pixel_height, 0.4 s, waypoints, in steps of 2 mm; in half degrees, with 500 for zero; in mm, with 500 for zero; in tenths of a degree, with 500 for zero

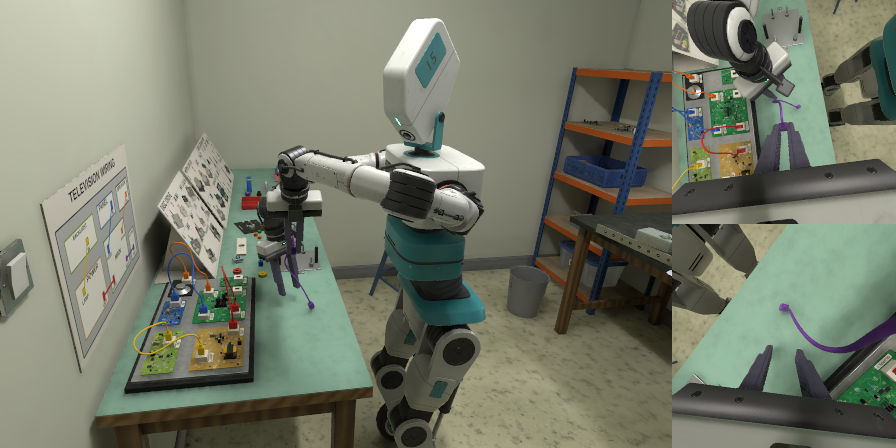R -125 668 1154, 18 98 -1, -73 13 -67, 42. L -98 478 1030, -5 95 30, 99 0 16, 13. Base. Camera 1565, 1 37 93, 100 -2 0

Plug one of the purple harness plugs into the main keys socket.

R291285451494504492500 L293247543500500500487
